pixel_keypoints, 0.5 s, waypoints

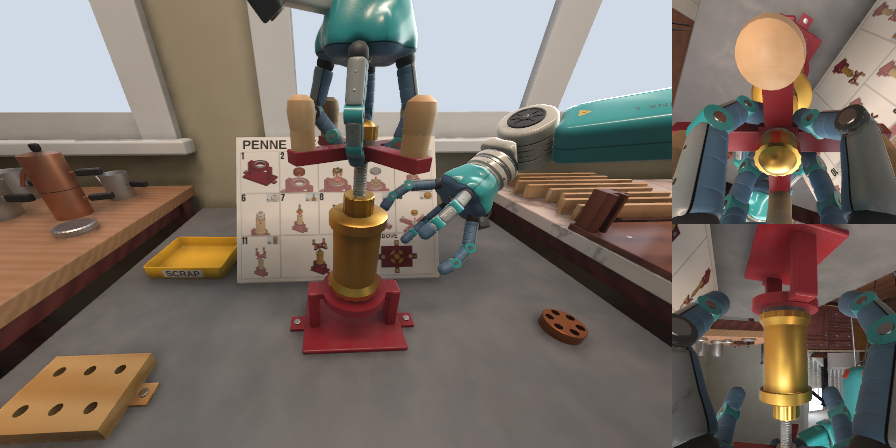R 116 16 326, -76 65 0, -11 -13 -99, 105, tips 0 -59 123, 59 0 123, 0 59 123, -59 0 123. L 25 -78 234, 0 88 47, -97 -10 20, 29, tips 0 19 121, 23 0 123, 0 -23 123, -19 0 121. Base. Head 0 28. Camera 309, 0 -88 -47

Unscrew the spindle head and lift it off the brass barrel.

R640435499569519505592508490t500500500i500500500m500500500r500500500 L531131465507369469540370481t501469477i452498450m503547450r541497462
